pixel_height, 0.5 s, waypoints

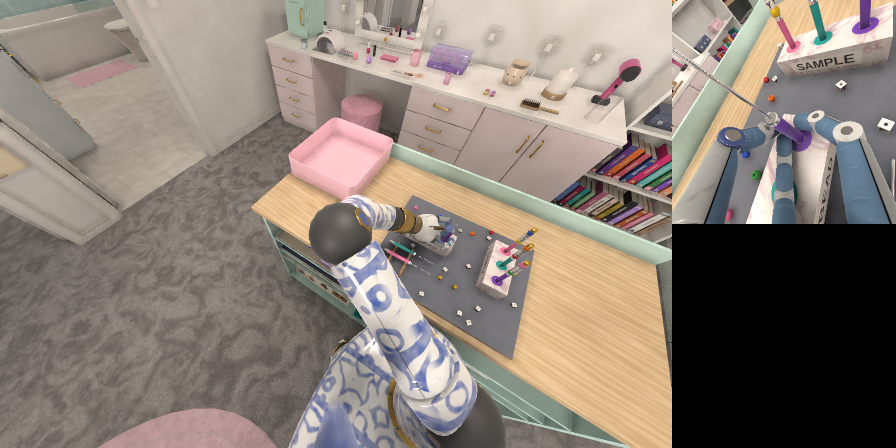R 371 636 390, 87 48 8, -40 79 -46, 13, tips 0 -11 147, 21 8 146, -8 5 145. Base. Camera 715, 0 83 56, 100 0 0

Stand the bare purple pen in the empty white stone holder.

R440232083503500507504t500498500i501500500m498501500 B500500500
